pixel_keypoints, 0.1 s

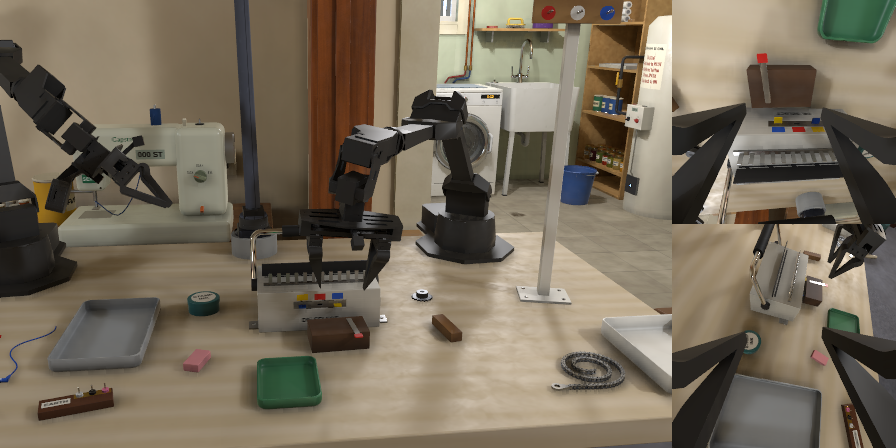R -275 -34 981, 73 63 26, 33 2 -94, 66. L 10 85 946, -12 91 39, -98 -6 -16, 66. Camera 470, 1 -96 -30

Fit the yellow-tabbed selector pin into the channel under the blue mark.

R263392500324467500328466500 L519459490479568486534574487
